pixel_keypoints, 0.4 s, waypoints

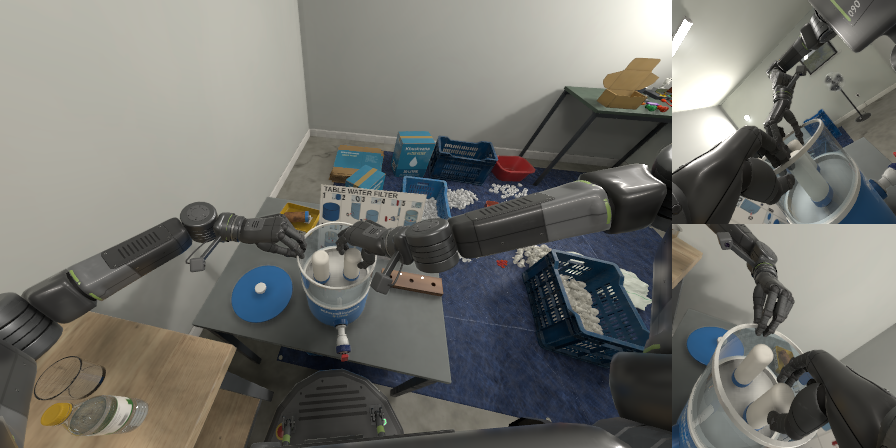R 40 79 549, -16 53 83, -71 -64 28, 40, tips 15 18 125, 24 73 126, 7 73 125, -10 40 66, -21 39 59. L -91 69 541, 64 53 56, -77 40 50, 1, tips 15 -37 124, 24 -54 125, 6 -53 125, -10 -43 56, -22 -42 51. Base. Head -4 46. Camera 700, 0 -66 -75

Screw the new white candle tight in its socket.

R527511497521557502509537498t500508499i499493499m500495499r500500500l500500500 L420504500460542497464540504t501485494i498508496m499506497r500500500l500500500 B500500500
